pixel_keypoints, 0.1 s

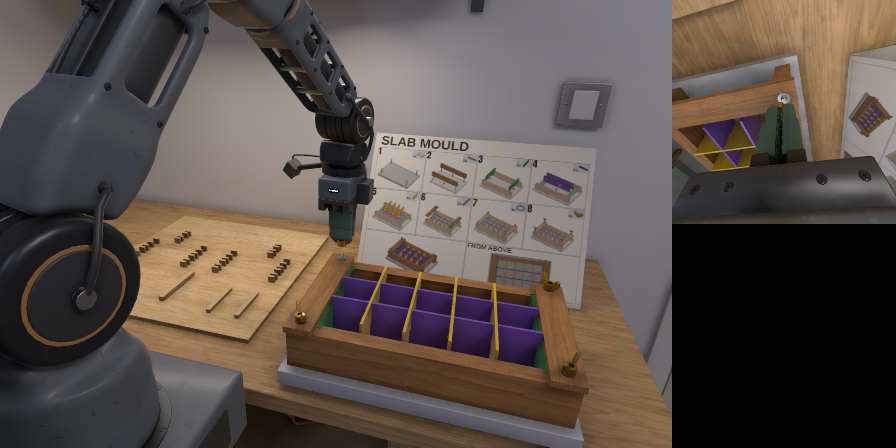R 10 11 774, -2 92 39, 32 -37 87, 3. Base. Camera 463, 1 -92 -39

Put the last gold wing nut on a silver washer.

R507415505503519508506513502 B500500500
